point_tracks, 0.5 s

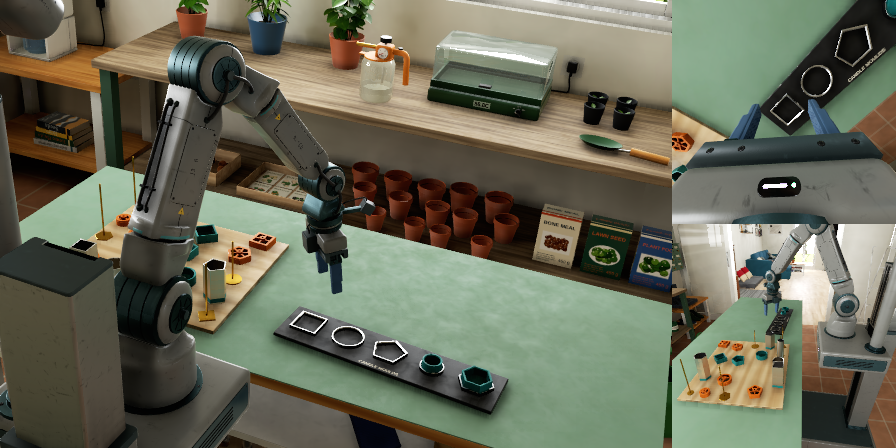R -13 106 1704, 6 85 52, 36 47 -81, 68. Base. Camera 1047, 6 -87 -49
0: (324.5, 225.1, 1.641)
1: (320.9, 264.6, 1.740)
2: (336.5, 287.5, 1.669)
base: (0.000, 0.000, 0.000)

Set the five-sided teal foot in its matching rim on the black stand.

0: (275.0, 196.9, 1.698)
1: (270.7, 237.1, 1.795)
2: (285.3, 258.1, 1.725)
base: (0.000, 0.000, -0.001)
